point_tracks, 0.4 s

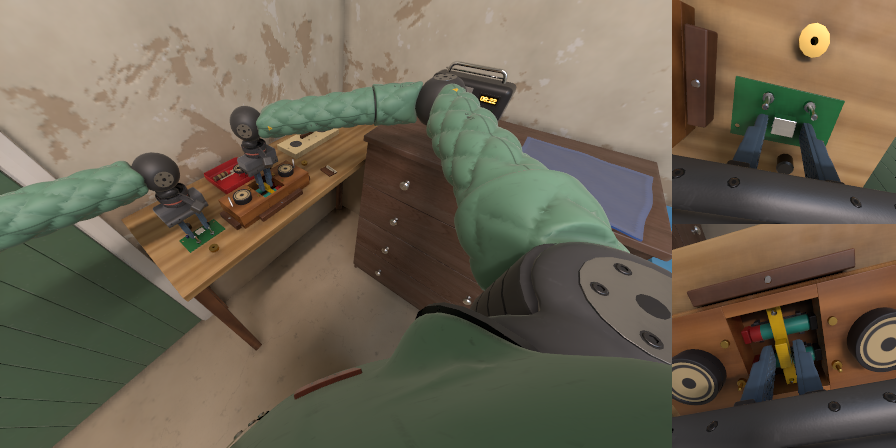R -239 -133 763, 0 66 75, -64 58 -51, 21. L -415 17 676, 0 66 76, -63 59 -51, 36. Base. Head -28 49. Camera 546, 0 -66 -76
0: (255.3, 152.3, 0.672)
1: (269.4, 180.9, 0.773)
2: (259.8, 186.8, 0.752)
10: (176.2, 199.3, 0.585)
11: (188.4, 234.2, 0.662)
12: (206.0, 223.0, 0.690)
base: (0.000, 0.000, 0.000)
head: (-0.497, 0.848)

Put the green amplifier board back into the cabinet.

0: (255.4, 152.1, 0.672)
1: (270.0, 180.5, 0.774)
2: (259.3, 187.1, 0.751)
10: (177.5, 201.1, 0.590)
11: (195.2, 231.9, 0.675)
12: (201.5, 227.9, 0.686)
